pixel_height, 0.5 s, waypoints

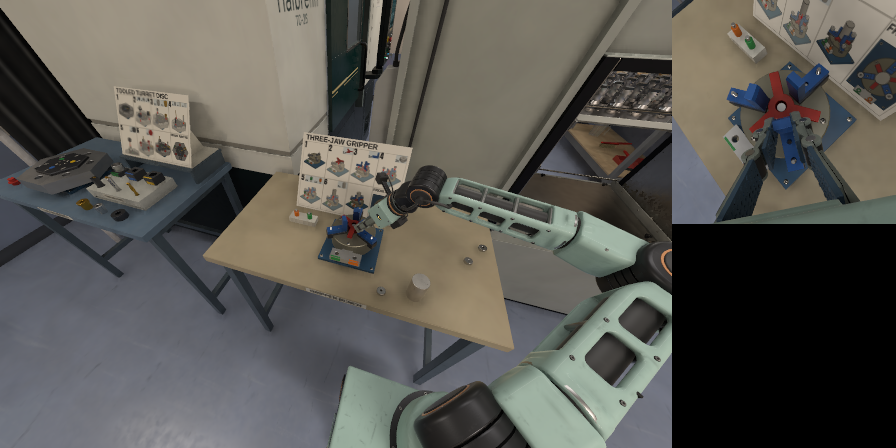R 87 521 489, -36 84 40, 74 -1 67, 21. Base. Head 17 47. Camera 659, 0 73 69, 100 0 0

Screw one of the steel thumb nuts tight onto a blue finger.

R362224136499500500517 B500500500
